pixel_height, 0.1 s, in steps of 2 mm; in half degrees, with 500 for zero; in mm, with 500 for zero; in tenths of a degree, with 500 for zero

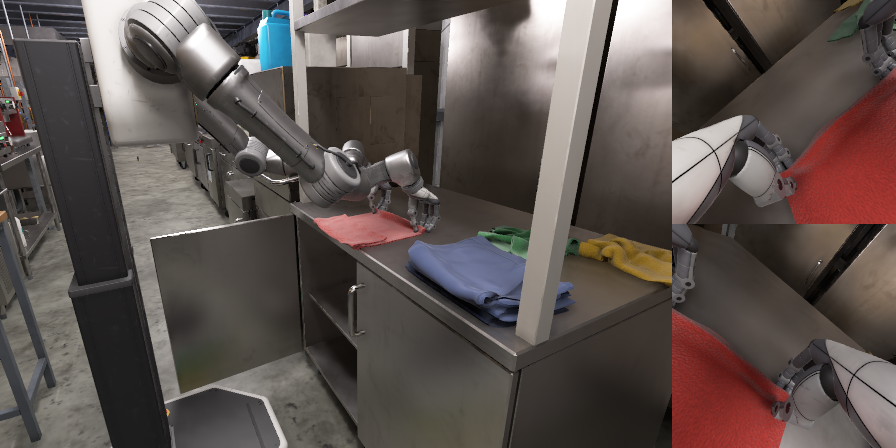R 258 404 1129, -5 100 -3, 85 6 52, 12, tips 16 34 134, 25 63 136, 7 61 136, -11 62 131. L 147 404 1329, -6 100 -2, -93 -7 -37, 11, tips 16 -35 134, 25 -62 136, 6 -61 136, -11 -59 132. Base. Camera 1280, -1 32 95, 100 2 0

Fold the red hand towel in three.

R418227437500500500491t501504500i500494500m500494500r500495500 L377210437500500500492t501496501i500505500m500506500r500506500 B500500500
